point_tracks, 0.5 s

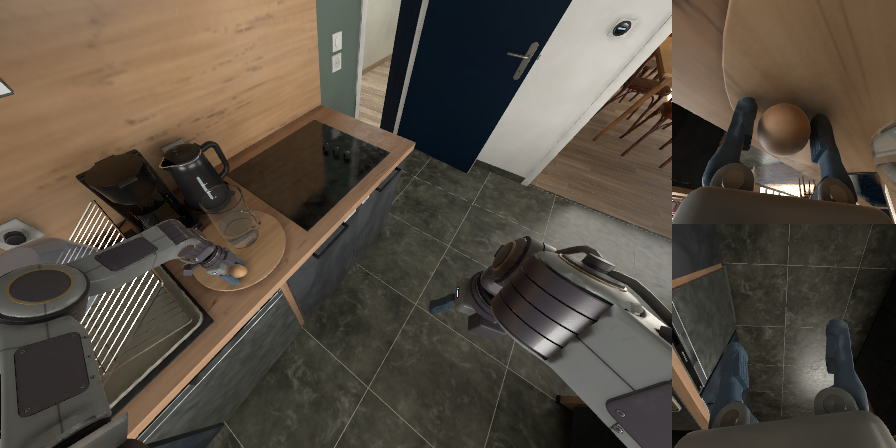R 215 158 385, 0 59 80, 93 29 -21, 72. L -312 149 701, 31 56 77, -4 -80 60, 48. Base. Camera 683, 0 -59 -80
0: (501.8, 290.2, 0.289)
1: (432.6, 305.0, 0.395)
2: (488.9, 325.3, 0.375)
10: (206.7, 253.1, 0.609)
11: (237.8, 260.9, 0.721)
12: (232.9, 281.0, 0.681)
base: (0.000, 0.000, 0.000)

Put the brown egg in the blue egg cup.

10: (205.5, 252.0, 0.603)
11: (236.6, 261.4, 0.712)
12: (232.5, 278.4, 0.678)
